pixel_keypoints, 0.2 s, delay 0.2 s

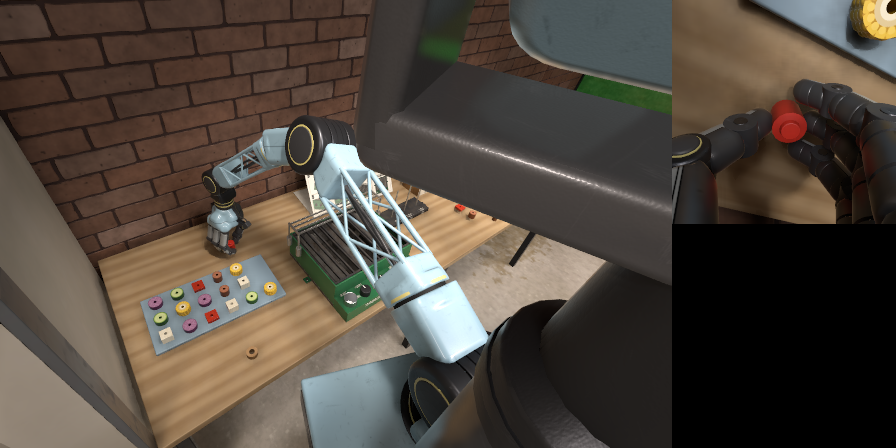R -377 68 1216, -10 74 67, -55 52 -65, 24, tips 0 -22 174, 30 16 176, 0 26 179, -30 15 176. Base. Camera 947, 9 -73 -68

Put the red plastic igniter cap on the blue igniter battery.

R388453436395492437389499444t500508498i500499500m500486496r500499500 B500500500
